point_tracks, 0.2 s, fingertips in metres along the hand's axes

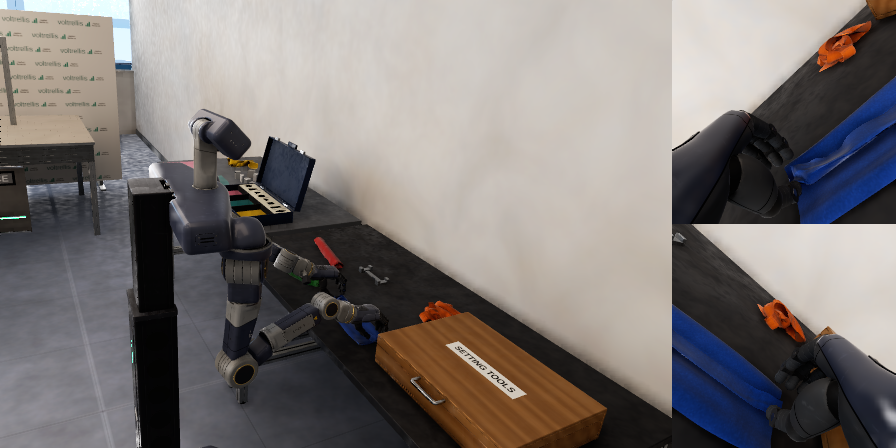R 117 342 1719, 31 81 50, 80 -51 32, 26, tips 15 27 124, 21 68 125, 4 67 125, -13 68 122, -27 70 110. L 2 249 1939, 31 81 50, -89 43 -15, 25, tips 15 -27 124, 21 -67 125, 4 -67 126, -12 -68 122, -28 -69 109. Base. Camera 1799, 8 -93 -35
0: (360.8, 302.9, 1.659)
1: (366.0, 334.6, 1.712)
2: (377.2, 326.4, 1.726)
3 thumb: (0.015, 0.027, 0.124)
4 index: (0.021, 0.068, 0.125)
5 middle: (0.004, 0.067, 0.125)
6 ring: (-0.013, 0.068, 0.122)
7 little: (-0.027, 0.070, 0.110)
10: (324.8, 266.7, 1.879)
11: (329.9, 295.2, 1.935)
12: (341.0, 289.5, 1.942)
13 thumb: (0.015, -0.027, 0.124)
14 index: (0.021, -0.067, 0.125)
15 middle: (0.004, -0.067, 0.126)
16 ring: (-0.012, -0.068, 0.122)
17 little: (-0.028, -0.069, 0.109)
base: (0.000, 0.000, 0.000)

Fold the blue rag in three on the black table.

0: (365.0, 299.6, 1.664)
1: (366.0, 333.1, 1.711)
2: (378.2, 325.7, 1.729)
3 thumb: (0.015, 0.025, 0.124)
4 index: (0.021, 0.069, 0.125)
5 middle: (0.004, 0.069, 0.125)
6 ring: (-0.013, 0.069, 0.122)
7 little: (-0.027, 0.071, 0.109)
10: (328.8, 264.2, 1.883)
11: (330.0, 294.0, 1.934)
12: (342.1, 289.2, 1.944)
13 thumb: (0.015, -0.026, 0.124)
14 index: (0.021, -0.068, 0.125)
15 middle: (0.004, -0.068, 0.126)
16 ring: (-0.012, -0.069, 0.122)
17 little: (-0.028, -0.070, 0.109)
